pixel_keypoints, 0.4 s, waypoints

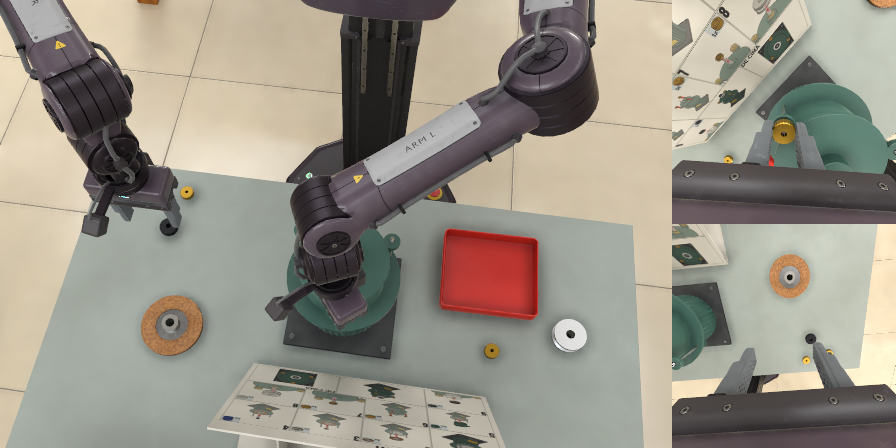R -279 -13 971, 2 42 91, -99 -12 8, 65. L -2 127 988, 2 43 90, -50 -78 38, 24. Base. Camera 1178, -2 -43 -90

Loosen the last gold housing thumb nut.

R291427500 L496580501488619494509623508 B500500500
